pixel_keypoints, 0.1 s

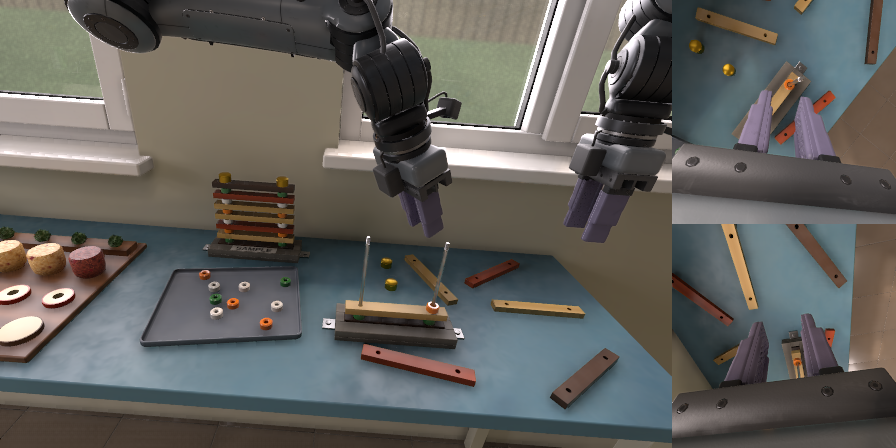R 362 3 505, -6 89 45, -4 44 -89, 36. L 129 -5 509, 34 74 59, 44 43 -79, 27. Base. Camera 429, 6 -89 -45

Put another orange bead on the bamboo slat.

R781379500735489500758515500 L530388486561504496541484493 B500500500
